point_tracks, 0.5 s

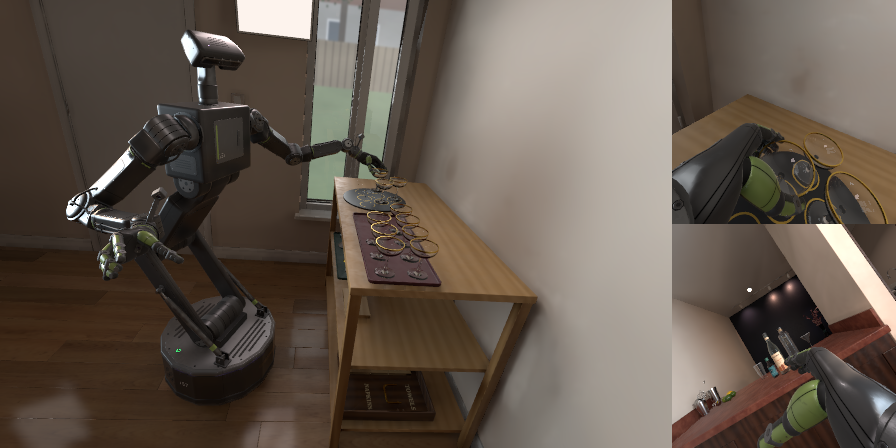R -361 70 616, 79 42 -44, -45 -8 -89, 96, tips 15 -12 123, 21 106 124, 4 106 125, -13 107 122, -28 104 102. L 227 -276 1678, 43 86 -25, -76 21 -61, 82, tips 15 -2 125, 21 -103 125, 3 -95 125, -12 -93 122, -28 -94 107. Base. Camera 1386, 9 -90 -42
0: (119.2, 232.4, 0.669)
1: (176.4, 258.4, 0.668)
2: (117.9, 259.8, 0.565)
3: (0.015, -0.012, 0.123)
4: (0.021, 0.106, 0.124)
5: (0.004, 0.106, 0.125)
6: (-0.013, 0.107, 0.122)
7: (-0.028, 0.104, 0.102)
10: (367.4, 152.7, 1.708)
11: (371.2, 172.0, 1.647)
12: (384.2, 170.0, 1.709)
13: (0.015, -0.002, 0.125)
14: (0.021, -0.103, 0.125)
15: (0.003, -0.095, 0.125)
16: (-0.012, -0.093, 0.122)
17: (-0.028, -0.094, 0.107)
base: (0.000, 0.000, 0.000)

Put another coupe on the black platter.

0: (119.1, 232.4, 0.669)
1: (176.2, 258.3, 0.667)
2: (117.7, 259.8, 0.564)
10: (367.8, 154.0, 1.703)
11: (372.7, 173.2, 1.646)
12: (383.9, 171.5, 1.699)
13: (0.016, -0.027, 0.124)
14: (0.021, -0.089, 0.128)
15: (0.004, -0.085, 0.125)
16: (-0.012, -0.094, 0.122)
17: (-0.028, -0.094, 0.108)
